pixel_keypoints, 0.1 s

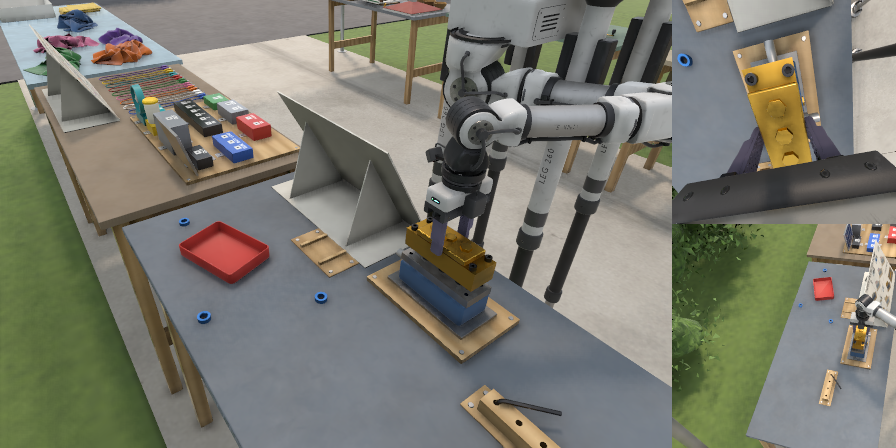R 205 30 799, 0 81 58, 82 -34 47, 56. Base. Camera 639, 0 -82 -58

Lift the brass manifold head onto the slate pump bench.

R624424489600522493625504487 B500500500
